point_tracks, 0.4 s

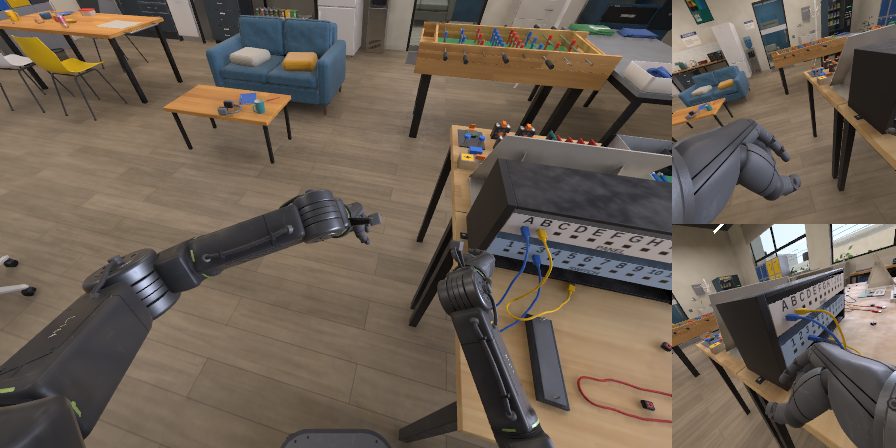R 308 68 642, -7 -22 97, 100 -6 6, 16, tips 13 19 104, 13 60 105, 6 36 62, -8 34 55, -18 32 50. L 67 23 588, 44 62 65, -6 74 -67, 11, tips 13 -23 104, 13 -56 105, 5 -37 62, -9 -34 55, -18 -33 49. Base. Head 0 48. Camera 652, 0 -67 -75
0: (495.2, 270.6, 0.525)
1: (455.2, 251.7, 0.641)
2: (469.8, 250.7, 0.643)
3: (0.013, 0.019, 0.104)
4: (0.013, 0.060, 0.105)
5: (0.006, 0.036, 0.062)
6: (-0.008, 0.034, 0.055)
7: (-0.018, 0.032, 0.050)
10: (342.3, 196.2, 0.510)
11: (365.4, 238.7, 0.577)
12: (365.2, 228.0, 0.598)
13: (0.013, -0.023, 0.104)
14: (0.013, -0.056, 0.105)
15: (0.005, -0.037, 0.062)
16: (-0.009, -0.034, 0.055)
17: (-0.018, -0.033, 0.049)
base: (0.000, 0.000, 0.000)
head: (-0.001, 0.839)

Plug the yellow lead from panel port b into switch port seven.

0: (541.7, 310.2, 0.492)
1: (501.1, 283.0, 0.611)
2: (518.0, 285.7, 0.607)
5: (0.005, 0.037, 0.061)
10: (342.3, 196.2, 0.510)
11: (365.4, 238.7, 0.577)
12: (365.2, 227.9, 0.598)
17: (-0.018, -0.033, 0.048)
